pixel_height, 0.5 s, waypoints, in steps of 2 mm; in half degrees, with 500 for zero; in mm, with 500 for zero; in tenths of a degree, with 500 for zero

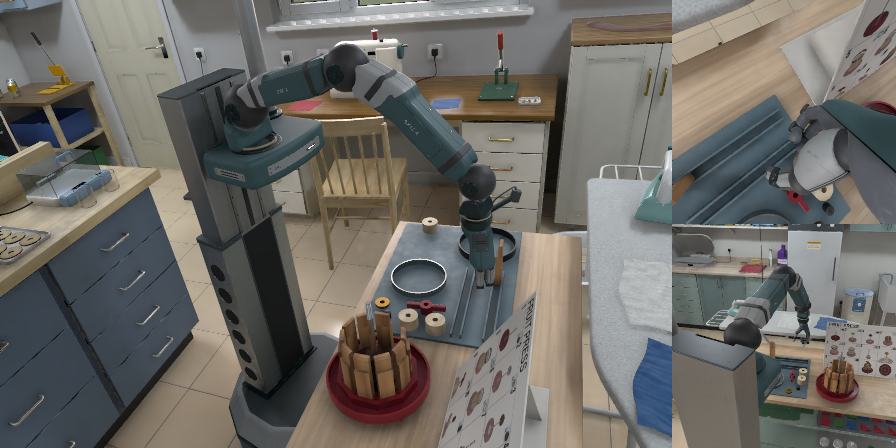R 236 739 943, 7 80 60, -9 60 -79, 17, tips 15 37 124, 23 69 92, 5 69 98. Base. Camera 1699, -7 53 85, 99 14 0

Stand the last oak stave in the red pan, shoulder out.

R505238478500626500501t500500500i500500500m500500500 B500500500
